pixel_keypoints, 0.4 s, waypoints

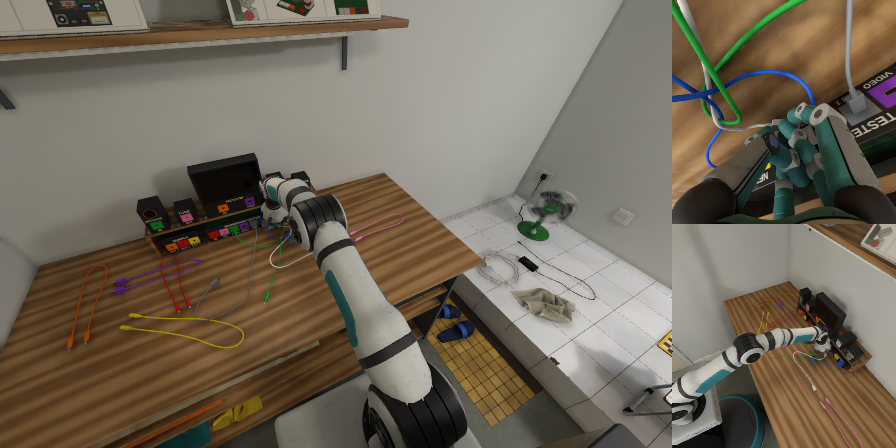R -250 -4 1097, -14 48 87, -38 -84 40, 16, tips 0 28 100, 20 -7 147, 5 -5 145, -8 11 150, -20 -6 147. Base. Camera 783, 0 -73 -68

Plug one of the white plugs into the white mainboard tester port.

R440478500443503504443496499t500500500i500501500m498505501r506493496l500500500 B500500500
